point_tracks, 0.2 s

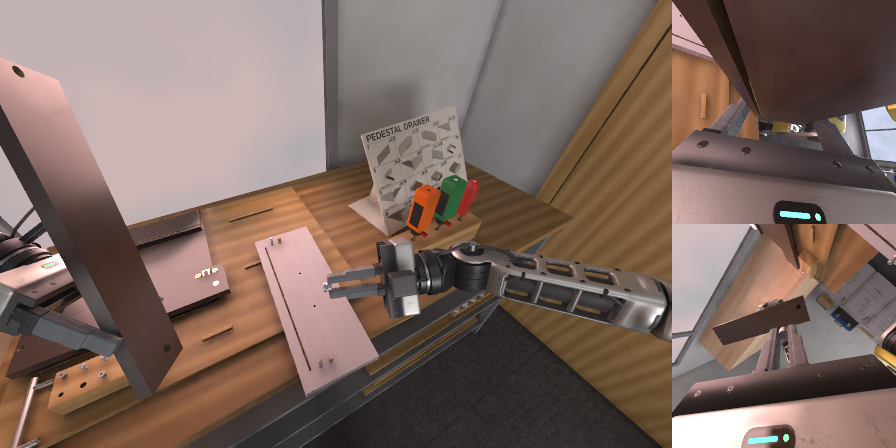R 0 95 400, -99 14 -1, 14 99 9, 12. L -263 123 331, 82 51 24, 16 19 -97, 87. Base. Camera 541, 0 -75 -66
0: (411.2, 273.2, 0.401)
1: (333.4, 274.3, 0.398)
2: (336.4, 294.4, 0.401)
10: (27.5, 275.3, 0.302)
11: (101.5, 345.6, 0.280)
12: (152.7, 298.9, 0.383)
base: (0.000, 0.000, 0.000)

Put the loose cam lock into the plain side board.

0: (406.8, 281.8, 0.415)
1: (332.2, 286.1, 0.413)
2: (333.9, 298.3, 0.414)
10: (60.2, 267.4, 0.314)
11: (136.8, 331.3, 0.299)
12: (172.0, 295.9, 0.383)
